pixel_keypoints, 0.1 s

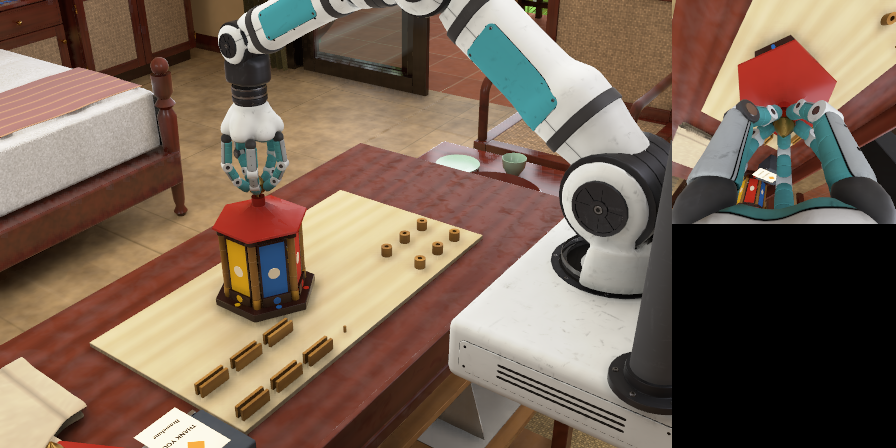R -139 -74 1442, 3 89 46, 59 36 -72, 22, tips 0 -18 147, 17 -6 147, 11 16 146, -11 16 146, -18 -6 147. Base. Camera 875, -4 -87 -49

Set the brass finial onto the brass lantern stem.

R415343501416435498425443505t500517491i479506488m486483487r514481487l524504486 B500500500
